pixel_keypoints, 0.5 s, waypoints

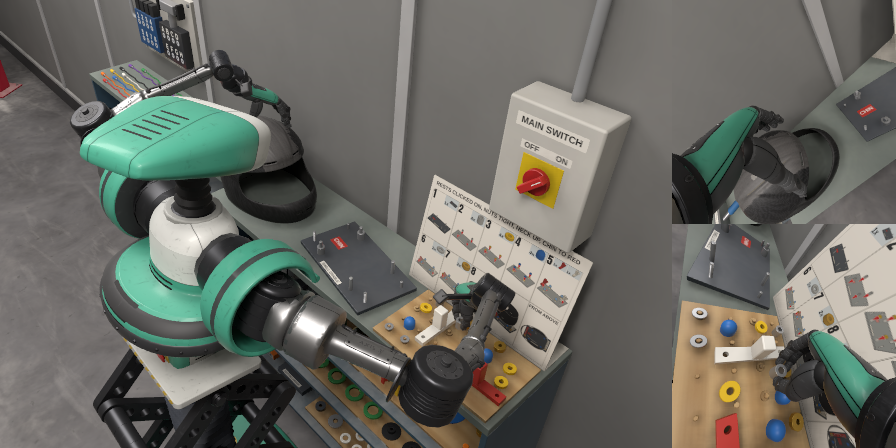R 293 224 1372, 1 79 62, -6 -62 78, 14, tips 15 32 124, 24 62 126, 7 60 125, -10 40 60, -21 40 54. L -182 -256 1584, -1 78 62, -86 32 -41, 96, tips 15 12 123, 21 -106 124, 4 -106 125, -13 -107 122, -28 -104 102. Base. Camera 1095, 0 -78 -62

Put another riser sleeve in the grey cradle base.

R613523503607586507607578498t501510497i499495498m500497499r500501497l500501498 L429295500 B500500500
